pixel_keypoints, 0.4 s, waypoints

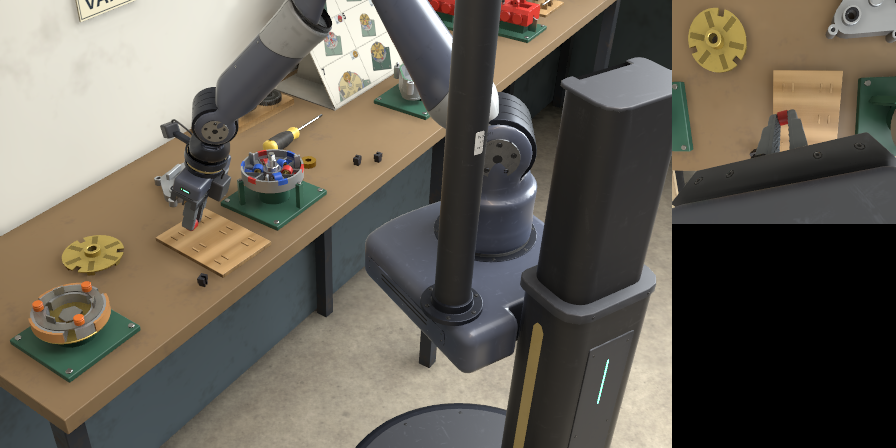R -245 -10 1435, -27 70 67, 37 -56 74, 14. Base. Camera 894, -1 -81 -58

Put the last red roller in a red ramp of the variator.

R375348493368441494368431487
